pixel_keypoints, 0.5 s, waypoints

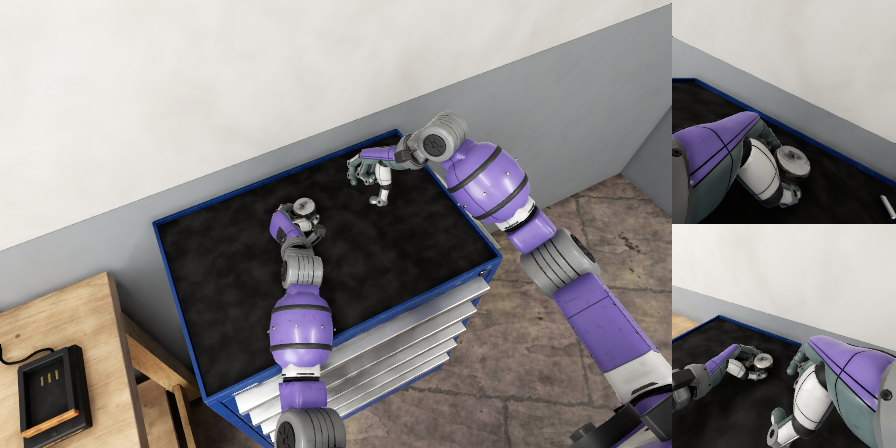R 54 -62 895, -30 77 56, -57 -62 55, 33, tips 16 14 109, 16 80 110, 6 44 75, -10 40 66. L -77 -28 1015, 39 -34 86, 88 42 -24, 28, tips 15 -17 124, 15 -75 125, 6 -44 69, -10 -40 61. Camera 840, -4 -56 -82

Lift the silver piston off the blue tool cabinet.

R542382493530470491512445495t500500500m500499499r499500500 L440500476473481480461472478t501479496i502521495m500500495r500499496
